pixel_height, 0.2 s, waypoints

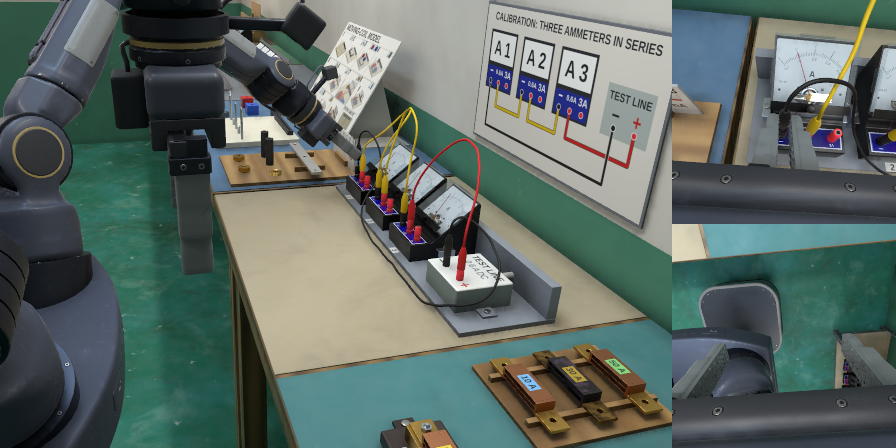R -105 196 442, 0 100 0, 28 0 -96, 110. L 46 385 1236, 72 66 21, 28 0 -96, 10. Base. Camera 479, 1 40 91, 100 -3 0

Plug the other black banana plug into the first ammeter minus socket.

R189220283500500500500 L352155085500500500490 B500500500
